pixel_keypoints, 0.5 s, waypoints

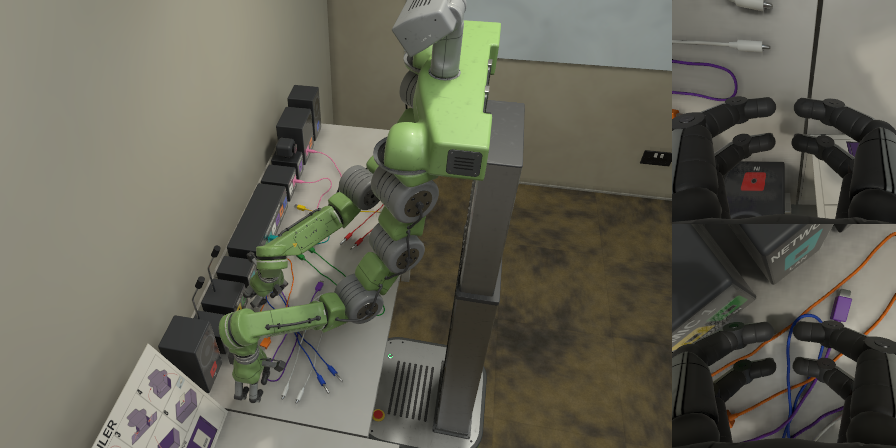R -210 209 1741, -18 49 85, 74 -50 44, 15, tips 19 -15 130, 18 15 130, -18 15 131, -18 -15 130. L -202 412 1492, 4 71 70, -23 69 -69, 14, tips 18 15 131, 18 -15 130, -18 -15 131, -18 15 131. Base. Camera 2249, -4 -72 -70

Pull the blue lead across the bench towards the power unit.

R431584509424612509431605507t500500500i500500500m500500500r500500500 L413702500417752498422731502t500500500i500499500m500500500r500501500 B500500500
